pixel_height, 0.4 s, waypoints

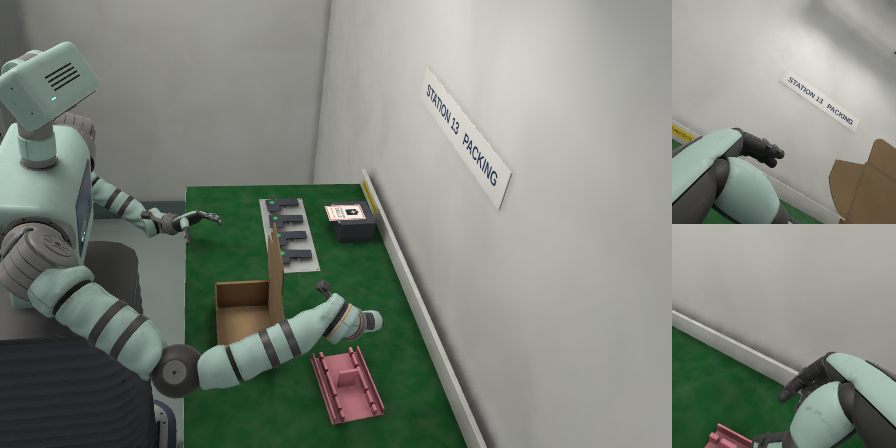R 150 912 869, -13 86 49, 97 0 25, 23, tips 13 14 105, 13 64 106, 5 37 62. L -263 1026 1299, 58 -4 -82, -73 42 -54, 81, tips 13 10 103, 18 -89 104, 3 -89 105. Base. Camera 1123, 6 59 80, 99 -11 0

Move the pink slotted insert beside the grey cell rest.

R354357115500496500512t500492500i500507500m500500500 L202230097500500500500
